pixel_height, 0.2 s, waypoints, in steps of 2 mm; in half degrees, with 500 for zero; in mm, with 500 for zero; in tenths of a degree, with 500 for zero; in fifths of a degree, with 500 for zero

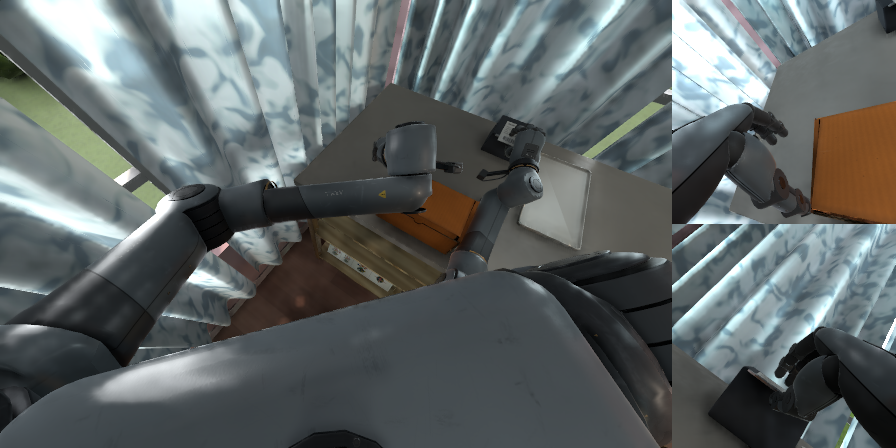R 544 489 551, 33 57 75, 22 -82 53, 17, tips 17 31 124, 25 65 125, 6 63 125, -14 63 121. L 134 438 378, -2 100 6, -5 6 -100, 81, tips 17 2 124, 28 -95 125, 6 -96 125, -17 -95 121. Base. Head -14 62. Camera 1354, 0 88 47, 100 0 0

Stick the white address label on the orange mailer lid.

R511140432500500500492t500505500i500495500m500494500r500494500 L388172458500500500499t500500500i500500500m500501501r500500500 B500500500
